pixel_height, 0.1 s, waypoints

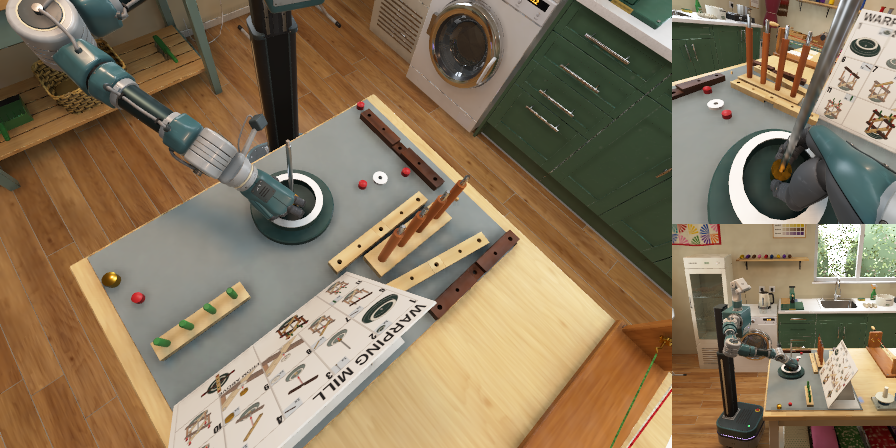R -45 681 368, 27 91 31, 75 0 -66, 23, tips 15 27 124, 25 65 125, 7 66 125, -10 42 56, -22 42 51. Base. Camera 726, 8 91 41, 100 -9 0

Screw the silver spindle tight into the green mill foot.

R291199046500524500485t503530489i497486495m499484493r500499501l501499501 B499500500
